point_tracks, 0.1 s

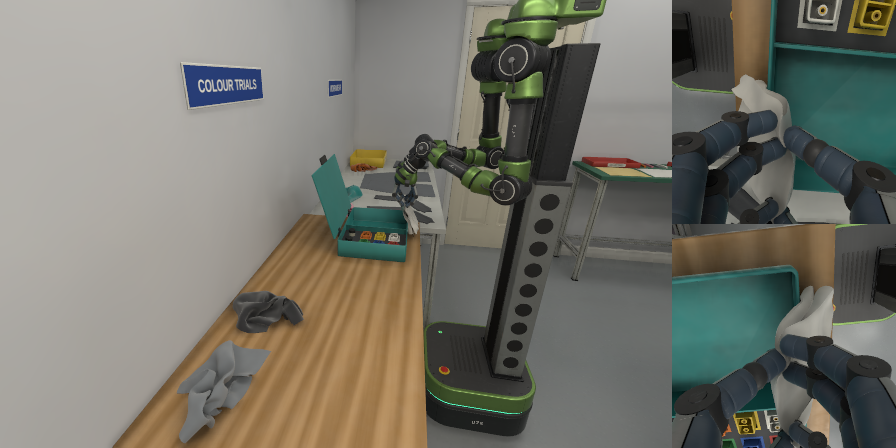R 303 -121 1535, 0 94 34, 98 7 -20, 0, tips 0 -7 145, 12 6 145, -12 5 147. L 284 -85 1451, 3 90 43, -98 -7 20, 0, tips 0 8 143, 12 -13 144, -12 -5 147. Base. Camera 1494, 0 -92 -38
0: (405.7, 168.4, 1.494)
1: (401.6, 195.4, 1.537)
2: (406.2, 195.6, 1.533)
3: (0.000, -0.007, 0.145)
4: (0.012, 0.006, 0.145)
5: (-0.012, 0.005, 0.147)
10: (405.0, 174.8, 1.399)
11: (400.8, 202.4, 1.453)
12: (405.7, 202.7, 1.449)
13: (0.000, 0.008, 0.143)
14: (0.012, -0.013, 0.144)
15: (-0.012, -0.005, 0.147)
base: (0.000, 0.000, 0.000)

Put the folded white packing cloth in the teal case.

0: (398.8, 170.7, 1.505)
1: (395.3, 197.5, 1.547)
2: (399.9, 197.7, 1.543)
3: (0.000, 0.015, 0.133)
4: (0.012, -0.007, 0.139)
5: (-0.012, -0.011, 0.138)
10: (397.7, 177.3, 1.409)
11: (394.1, 204.7, 1.463)
12: (398.9, 204.9, 1.459)
13: (0.000, -0.008, 0.135)
14: (0.012, -0.006, 0.141)
15: (-0.012, 0.012, 0.138)
